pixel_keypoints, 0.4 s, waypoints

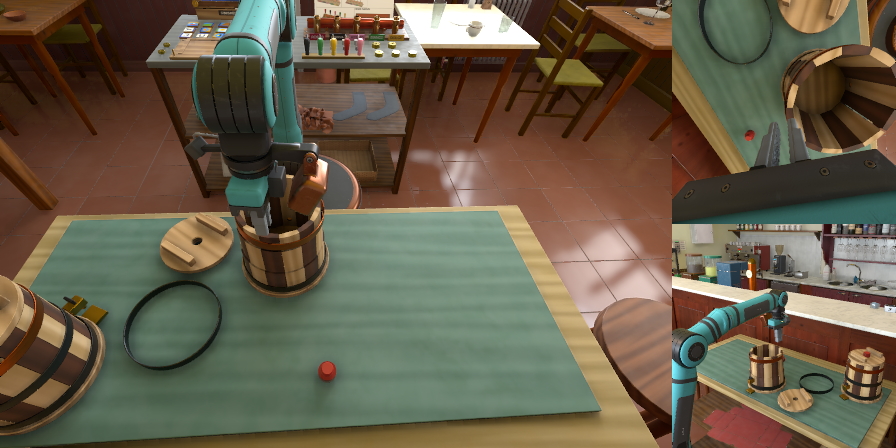R -124 0 536, -4 68 73, 6 -73 68, 12. Base. Camera 661, 3 -64 -76

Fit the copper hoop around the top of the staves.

R404386468413487476422467475 B499501500
